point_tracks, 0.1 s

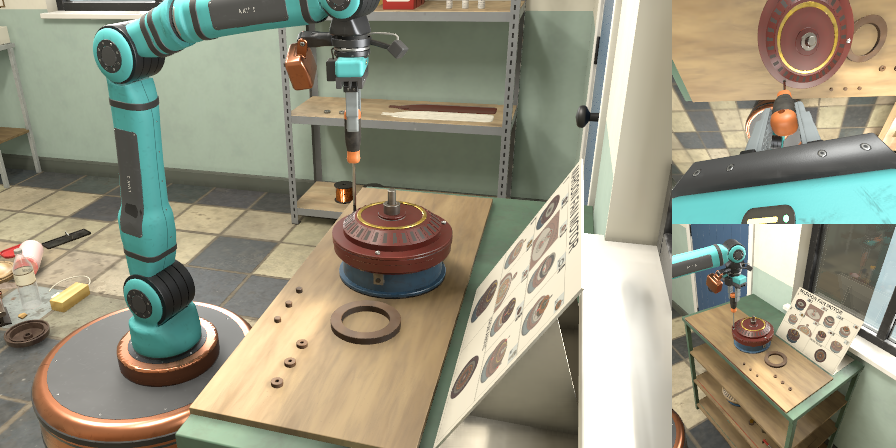R 33 -187 1215, 4 91 42, -13 42 -90, 31. Base. Camera 620, -4 -91 -41
0: (351.2, 54.1, 1.165)
1: (354.4, 116.9, 1.238)
2: (351.5, 124.7, 1.192)
base: (0.000, 0.000, 0.000)

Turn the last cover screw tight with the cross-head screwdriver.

0: (350.7, 51.2, 1.164)
1: (351.2, 116.5, 1.224)
2: (353.5, 119.4, 1.206)
